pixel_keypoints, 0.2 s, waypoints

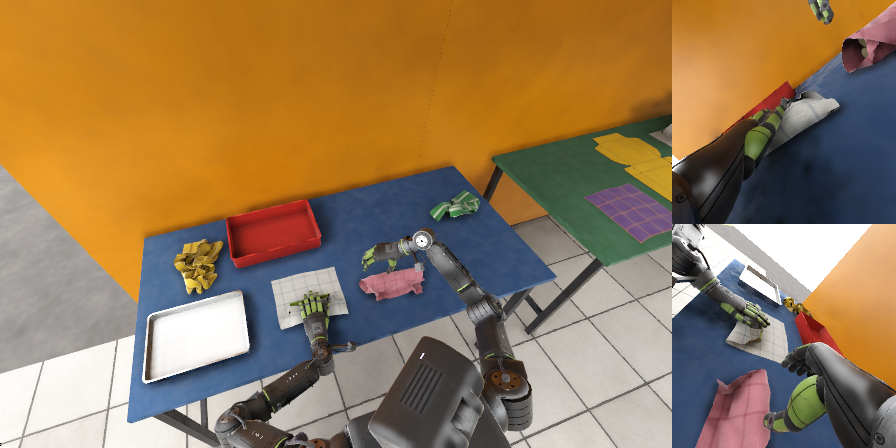R 154 169 1194, -20 65 73, -98 -18 -11, 72, tips 15 3 124, 21 90 126, 4 90 125, -13 92 121, -27 91 109. L -64 362 1208, -9 19 98, 21 96 -17, 29, tips 56 -104 74, 26 -143 97, 4 -153 102, -18 -145 97, -40 -123 83. Base. Camera 1909, -2 -67 -74

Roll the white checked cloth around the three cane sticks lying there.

R550538500553569501527563500t500500500i500501500m499500500r500500500l500501499 L482644506483651504480627506t500500501i500500501m500500500r500501501l500501502 B500500500
